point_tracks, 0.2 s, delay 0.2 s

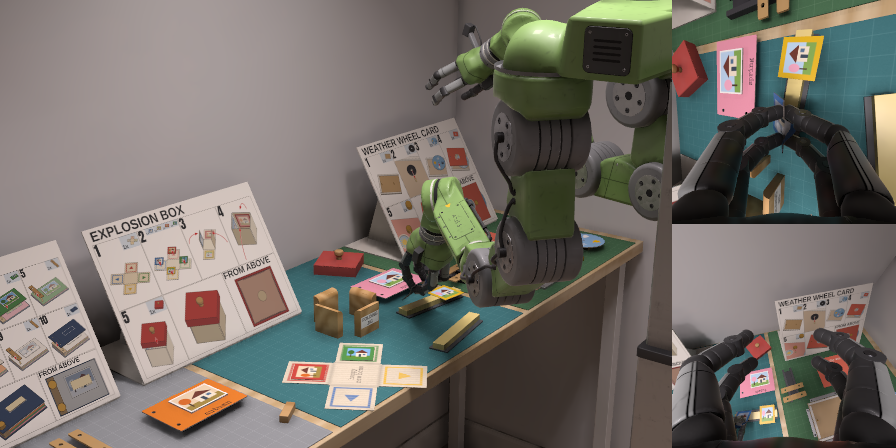R 243 -288 2089, -48 35 81, 80 -20 56, 66, tips 19 -41 146, 18 41 146, -18 41 146, -18 -41 147. L 178 123 2028, -10 68 73, 71 56 -43, 0, tips 19 5 146, 18 -7 146, -18 -7 145, -18 5 146. Base. Camera 833, -1 -95 -32
0: (481.0, 62.7, 1.993)
1: (432.7, 91.9, 2.065)
2: (462.2, 87.1, 2.114)
3: (0.019, -0.041, 0.146)
4: (0.018, 0.041, 0.146)
5: (-0.018, 0.041, 0.146)
6: (-0.018, -0.041, 0.147)
10: (430.0, 243.7, 1.941)
11: (423.8, 284.5, 2.024)
12: (416.6, 278.8, 2.032)
13: (0.019, 0.005, 0.146)
14: (0.018, -0.007, 0.146)
15: (-0.018, -0.007, 0.145)
16: (-0.018, 0.005, 0.146)
base: (0.000, 0.000, 0.000)

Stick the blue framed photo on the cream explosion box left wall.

0: (481.1, 62.7, 1.993)
1: (432.7, 92.0, 2.065)
2: (462.3, 87.1, 2.114)
3: (0.019, -0.042, 0.147)
4: (0.018, 0.041, 0.147)
5: (-0.018, 0.042, 0.146)
10: (432.8, 232.6, 1.939)
11: (424.3, 275.3, 2.019)
12: (417.3, 269.5, 2.027)
13: (0.019, -0.006, 0.140)
14: (0.018, 0.010, 0.137)
15: (-0.018, 0.010, 0.137)
16: (-0.018, -0.014, 0.136)
